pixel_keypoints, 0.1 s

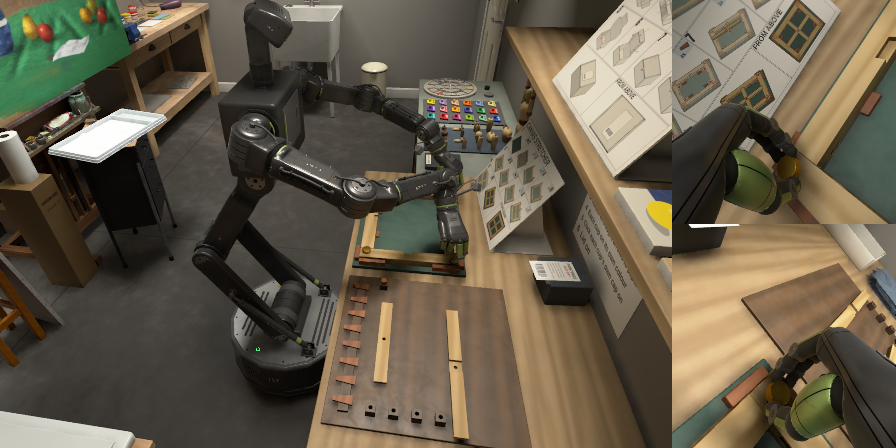R 351 89 1290, 3 79 61, 22 59 -78, 20, tips 15 29 124, 25 63 126, 6 65 125, -10 42 56, -22 42 51. L 401 -129 1569, 3 79 62, -82 -33 47, 20, tips 13 -31 124, 24 -65 125, 6 -67 125, -10 -43 56, -22 -41 51. Base. Camera 926, -3 -79 -61

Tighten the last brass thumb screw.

R621496502609537502622551501t499495500i500504500m500505500r500499501l500500500 L614403500602445497616448502t502504500i499494500m500496500r500500500l500500500 B500500500
